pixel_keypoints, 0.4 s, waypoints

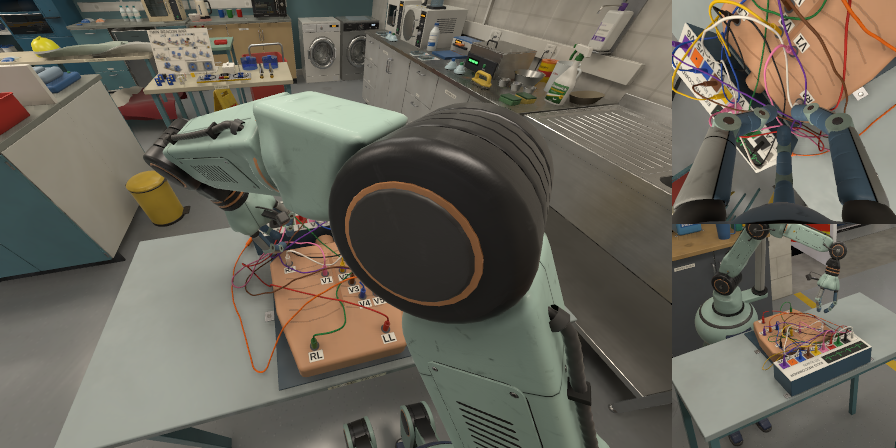R -119 28 548, 36 49 79, -79 61 -2, 20, tips 0 -18 147, 16 9 147, -16 9 147. Base. Head -13 46. Camera 587, 0 -70 -72

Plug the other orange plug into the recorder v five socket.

R354499593403502599394527601i500500500m500500500 E500500
